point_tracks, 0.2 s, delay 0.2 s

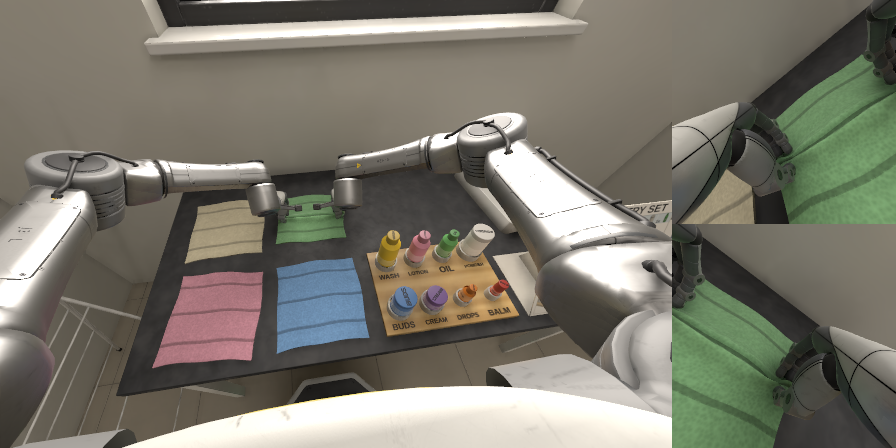R 5 -37 885, 0 61 79, -10 -79 61, 16, tips 17 40 131, 24 70 134, 7 74 134, -11 71 131. L -183 -23 874, 0 61 80, 9 79 -60, 17, tips 17 -39 131, 24 -70 134, 7 -74 134, -11 -71 131. Base. Head -8 52. Camera 694, 0 -61 -79
0: (336.7, 188.6, 0.790)
1: (337.0, 216.5, 0.874)
2: (336.0, 209.0, 0.896)
3: (0.017, 0.040, 0.131)
4: (0.024, 0.070, 0.134)
5: (0.007, 0.074, 0.134)
6: (-0.011, 0.071, 0.131)
10: (277.1, 192.6, 0.779)
11: (283.2, 220.5, 0.863)
12: (283.6, 212.5, 0.885)
13: (0.017, -0.039, 0.131)
14: (0.024, -0.070, 0.134)
15: (0.007, -0.074, 0.134)
16: (-0.011, -0.071, 0.131)
base: (0.000, 0.000, 0.000)
head: (-0.138, 0.908)

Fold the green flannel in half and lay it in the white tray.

0: (336.6, 189.4, 0.793)
1: (337.0, 218.2, 0.874)
2: (335.8, 208.9, 0.901)
3: (0.015, 0.031, 0.134)
4: (0.025, 0.072, 0.135)
5: (0.006, 0.071, 0.135)
6: (-0.011, 0.069, 0.131)
10: (277.1, 193.4, 0.780)
11: (283.2, 222.2, 0.861)
12: (283.6, 212.4, 0.889)
13: (0.015, -0.030, 0.134)
14: (0.025, -0.071, 0.136)
15: (0.007, -0.072, 0.135)
16: (-0.011, -0.069, 0.131)
